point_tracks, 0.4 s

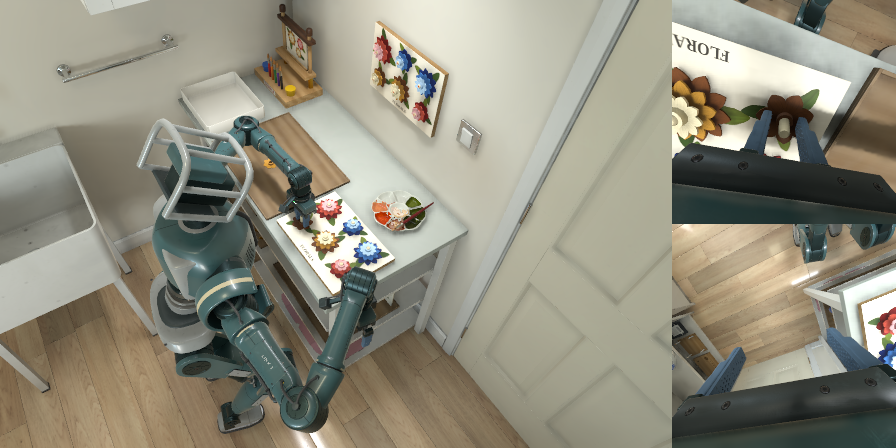R 52 262 1265, -2 62 79, -40 -73 56, 110. L -117 -15 1666, -2 63 78, -62 -62 49, 34. Base. Camera 1335, 2 -62 -78
0: (357.6, 299.8, 1.171)
1: (365.4, 343.3, 1.229)
2: (344.7, 301.9, 1.301)
10: (300.1, 195.7, 1.572)
11: (296.9, 214.1, 1.679)
12: (305.8, 223.6, 1.653)
base: (0.000, 0.000, 0.000)

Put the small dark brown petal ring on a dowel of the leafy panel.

0: (357.6, 299.7, 1.171)
1: (365.4, 343.2, 1.229)
2: (344.7, 301.8, 1.301)
10: (299.9, 193.4, 1.565)
11: (296.7, 212.1, 1.672)
12: (305.7, 221.6, 1.646)
